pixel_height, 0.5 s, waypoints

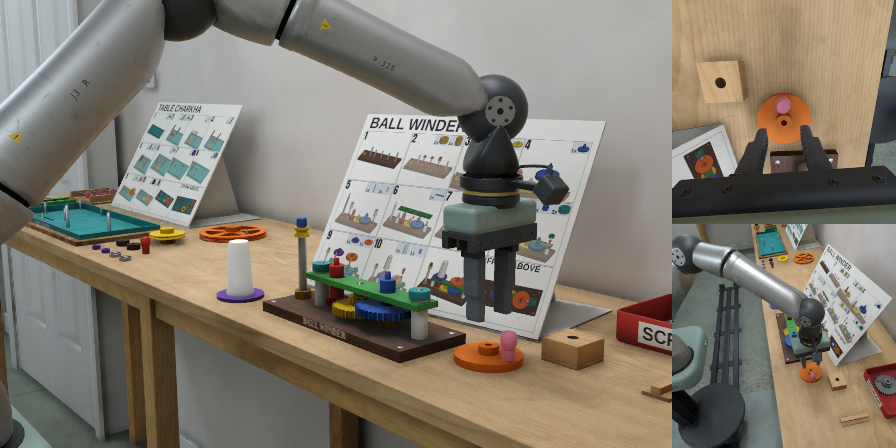R 172 262 929, 0 100 0, -76 0 -65, 38. Base. Camera 328, 0 17 98, 100 1 0

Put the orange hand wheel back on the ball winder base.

R488341023500507500500
